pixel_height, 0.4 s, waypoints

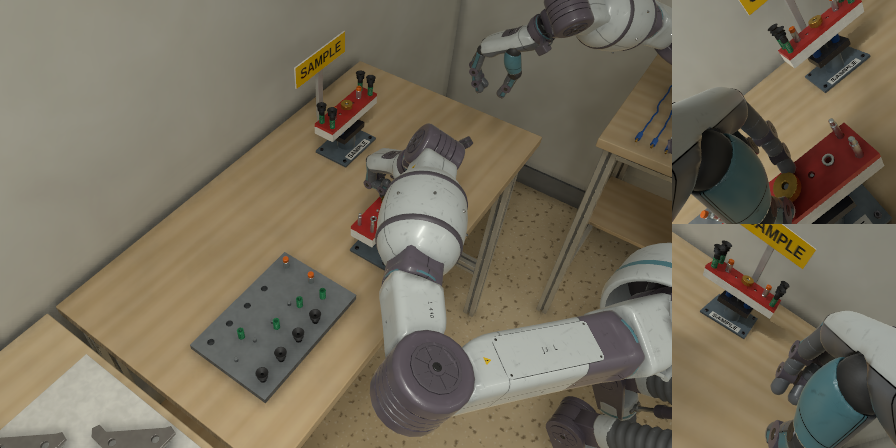R 364 884 1210, 0 100 0, -80 0 59, 28, tips 21 34 153, 34 82 155, 9 82 154. L 110 974 936, 0 100 1, 69 1 -73, 9, tips 13 -37 152, 30 -78 155, 9 -55 88. Camera 1123, 0 75 66, 100 0 0

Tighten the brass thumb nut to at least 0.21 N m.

R491086239499499501501t500500500i500500500m500500500 L387197150499501499491t494488500i507512498m500500499
